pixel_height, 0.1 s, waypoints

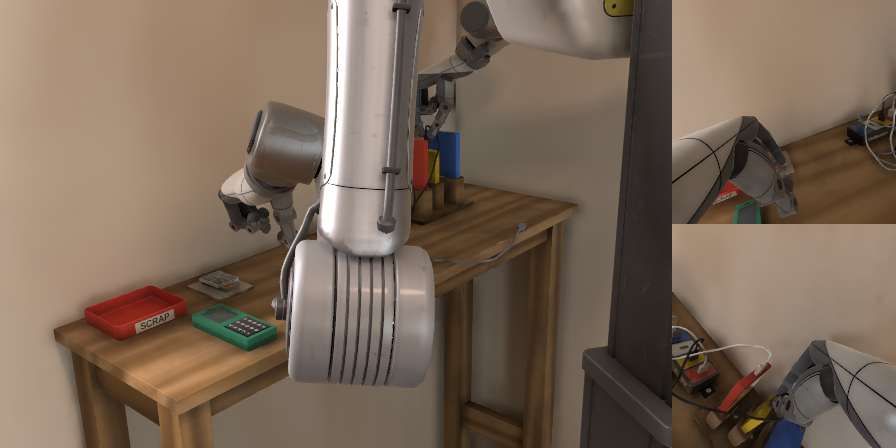R 157 296 1419, -8 100 4, -89 -9 45, 0, tips 17 43 133, 18 61 135, 7 47 74, -11 44 65. L -96 343 995, 15 91 38, 72 16 -68, 10, tips 17 -32 122, 18 -70 124, 7 -47 80, -11 -43 71. Base. Camera 449, -1 31 95, 100 4 0

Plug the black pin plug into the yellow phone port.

R428139136500499500500t500505499i501493498m500500500r500500501 L274234106500500498501t500501500i500500500m500500500r500500500 B500500500
